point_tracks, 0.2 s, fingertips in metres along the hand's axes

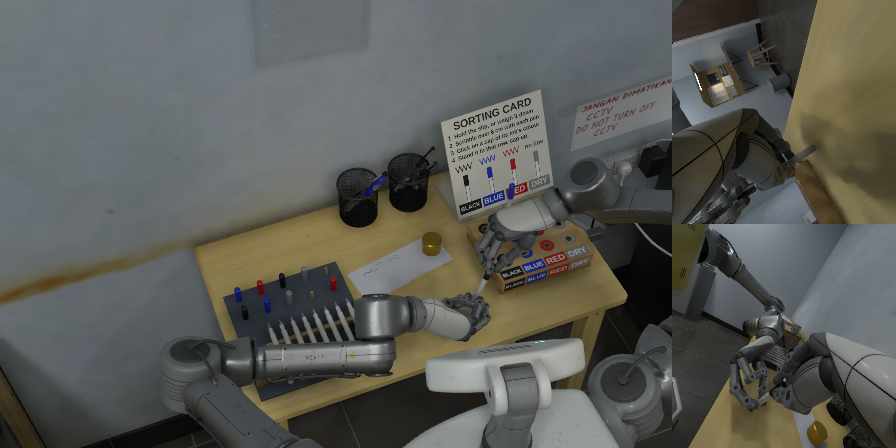R 292 77 1817, -32 73 61, -92 -10 -37, 1, tips 17 41 134, 26 60 135, 7 58 135, -11 46 60. L 259 149 1871, 52 -42 75, -80 -55 25, 4, tips 17 -40 134, 25 -61 136, 7 -61 135, -11 -40 64. Base. Camera 1602, -3 -63 -77
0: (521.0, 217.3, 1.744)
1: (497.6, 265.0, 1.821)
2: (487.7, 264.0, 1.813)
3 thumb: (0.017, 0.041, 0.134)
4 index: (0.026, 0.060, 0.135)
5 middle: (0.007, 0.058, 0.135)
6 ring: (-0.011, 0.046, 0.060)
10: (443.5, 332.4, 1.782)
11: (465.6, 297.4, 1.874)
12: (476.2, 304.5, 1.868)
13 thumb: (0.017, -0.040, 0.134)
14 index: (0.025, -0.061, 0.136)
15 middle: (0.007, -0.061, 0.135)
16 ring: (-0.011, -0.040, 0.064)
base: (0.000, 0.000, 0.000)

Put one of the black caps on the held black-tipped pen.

0: (520.9, 217.1, 1.744)
1: (497.3, 264.8, 1.821)
2: (487.9, 263.9, 1.813)
3 thumb: (0.017, 0.044, 0.133)
4 index: (0.025, 0.057, 0.134)
5 middle: (0.007, 0.057, 0.135)
10: (443.6, 332.4, 1.782)
11: (466.7, 297.9, 1.874)
12: (475.4, 303.8, 1.869)
13 thumb: (0.018, -0.070, 0.120)
14 index: (0.023, -0.045, 0.129)
15 middle: (0.006, -0.048, 0.129)
